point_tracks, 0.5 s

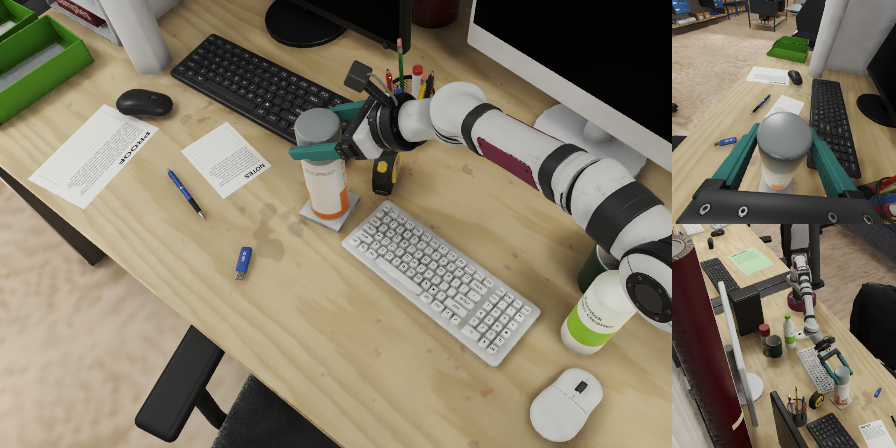R -35 -128 772, -70 -3 71, 47 -77 42, 64. Camera 766, -9 -52 -85
0: (373.9, 125.1, 0.686)
1: (295.7, 154.5, 0.754)
2: (324.8, 112.8, 0.790)

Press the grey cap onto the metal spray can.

0: (373.7, 120.3, 0.679)
1: (296.6, 148.2, 0.749)
2: (322.6, 111.1, 0.781)
